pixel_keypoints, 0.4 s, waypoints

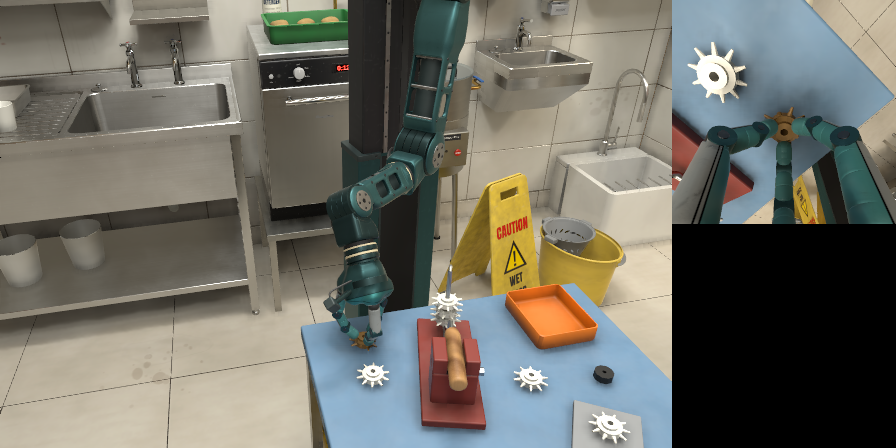R 53 202 1048, 2 87 50, -35 -46 82, 20, tips 0 -17 152, 16 9 153, -17 10 153. Base. Camera 1591, -2 -86 -50

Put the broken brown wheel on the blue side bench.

R528582501533673499523650504t500495501i503502500m498501500 B500500500
